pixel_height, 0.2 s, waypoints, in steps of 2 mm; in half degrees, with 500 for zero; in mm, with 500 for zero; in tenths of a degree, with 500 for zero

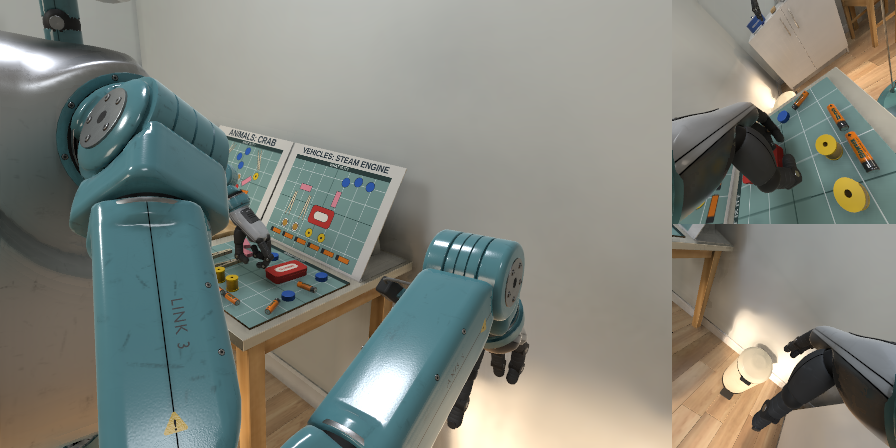R 188 357 423, 0 100 0, 71 0 70, 96, tips 15 -12 123, 21 106 124, 4 106 125. L -172 452 928, 0 100 0, -86 0 52, 13, tips 17 -27 106, 17 -67 107, 6 -44 74. Base. Camera 1242, 2 34 94, 100 -4 0

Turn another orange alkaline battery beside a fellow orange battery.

R481391442 L260275395500489500500t499500500i500501500m500500500 B500500500
